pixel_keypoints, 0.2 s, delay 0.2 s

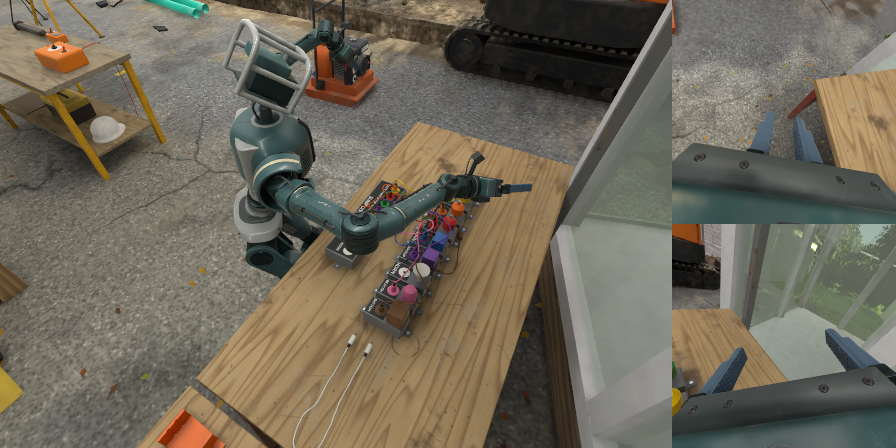R 504 -113 1042, 97 -6 24, 25 23 -94, 110. L 73 -671 1528, 55 26 80, 57 59 -58, 27. Base. Camera 988, -4 -67 -74

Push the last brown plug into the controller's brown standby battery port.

R640448482664443478684488505 L501235500 B500500500
